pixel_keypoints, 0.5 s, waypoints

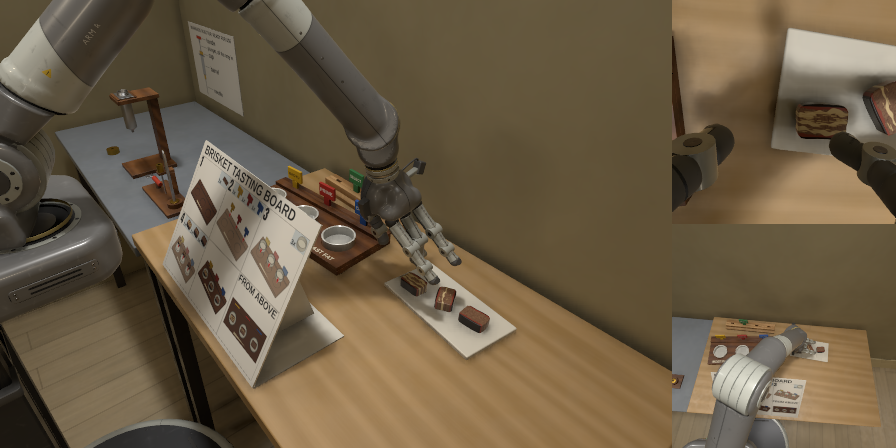R 126 43 948, 23 76 61, 61 38 -70, 68, tips 0 -48 176, 30 120 161, 0 44 178, -30 122 159. Base. Camera 651, -1 -84 -54

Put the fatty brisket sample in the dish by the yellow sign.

R575485484562541486598571483t500499501i500505495m500503501r500504496 B500500500
